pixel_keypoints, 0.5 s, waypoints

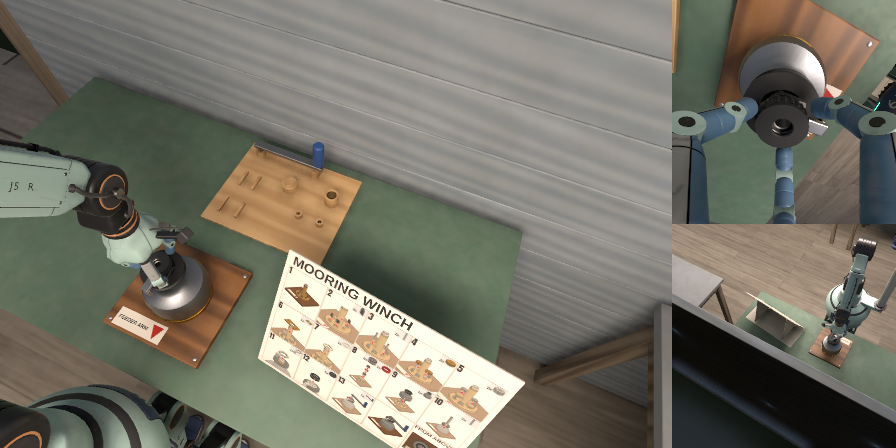R -345 76 740, -3 51 86, -49 74 -46, 54, tips 0 -35 147, 31 18 146, -30 18 146. Base. Camera 867, 4 -51 -86

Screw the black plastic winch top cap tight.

R295512500332537498308579503t500505500i496498500m503498500 B500500500
